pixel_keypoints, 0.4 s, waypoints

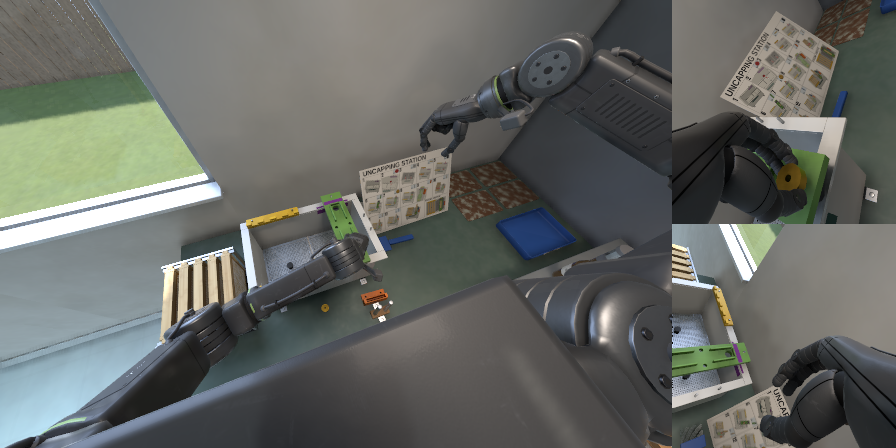R 215 -163 482, 0 54 84, -81 -49 31, 27, tips 12 19 104, 20 59 105, 5 59 105, -8 34 56, -18 33 50. L 67 92 650, 3 54 84, -36 79 -49, 20, tips 13 -21 104, 20 -53 105, 5 -54 105, -9 -35 47, -18 -34 43. Base. Head -19 57. Camera 865, 0 -54 -84

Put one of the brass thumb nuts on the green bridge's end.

R623299501609392500588380501t500500500i500499500m500500500r500500499l500500499 L524515505521551509523540499t502486497i499509497m500506498r501501501l500500500 B500500501 E500500
